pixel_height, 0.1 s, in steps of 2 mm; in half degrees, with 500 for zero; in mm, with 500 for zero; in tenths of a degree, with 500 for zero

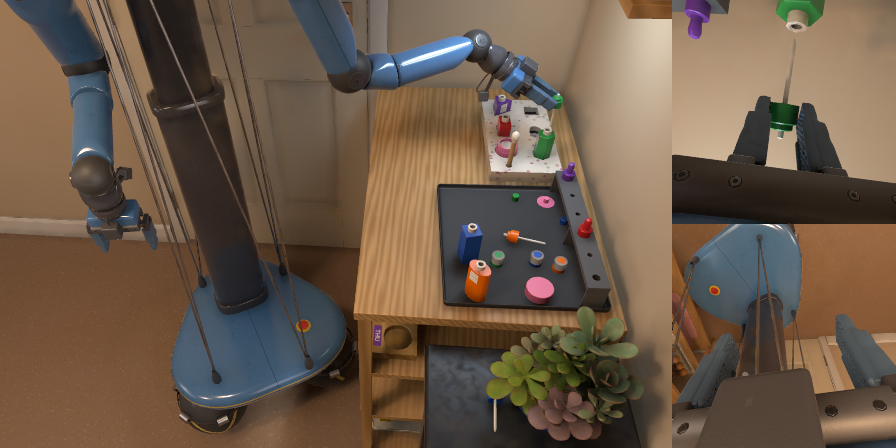R -490 901 822, -4 99 13, -100 -3 -6, 94. L 476 802 1153, 81 50 -30, 35 0 94, 27. Base. Camera 1821, -3 72 69, 100 5 0

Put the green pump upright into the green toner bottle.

R128242460 L549101507500500500494
